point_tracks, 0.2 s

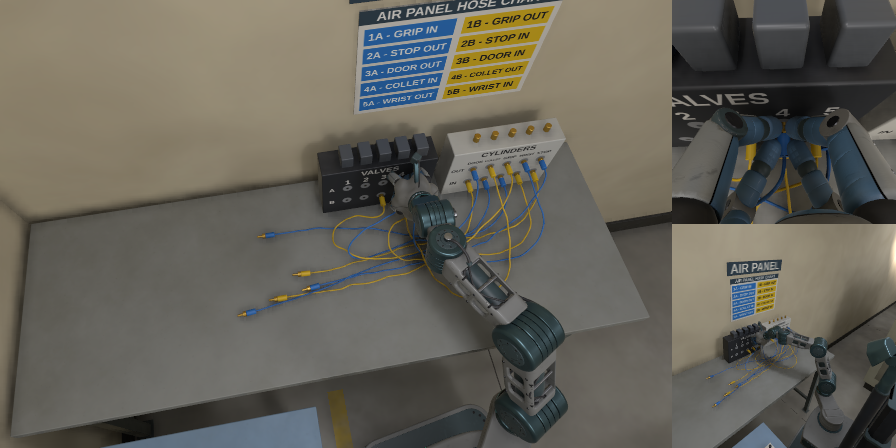R 170 -98 1277, -11 -33 94, 77 57 29, 14, tips 0 -16 157, 15 0 158, 0 17 158, -17 0 158. Base. Camera 1226, 1 -45 -89
0: (415.2, 197.5, 1.165)
1: (398.0, 179.8, 1.272)
2: (407.9, 187.8, 1.282)
3: (0.000, -0.016, 0.157)
4: (0.015, 0.000, 0.158)
5: (0.000, 0.017, 0.158)
6: (-0.017, 0.000, 0.158)
base: (0.000, 0.000, 0.000)

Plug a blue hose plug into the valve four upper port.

0: (414.4, 196.2, 1.169)
1: (399.4, 179.5, 1.278)
2: (405.3, 184.3, 1.284)
5: (0.000, -0.014, 0.139)
6: (0.012, 0.000, 0.140)
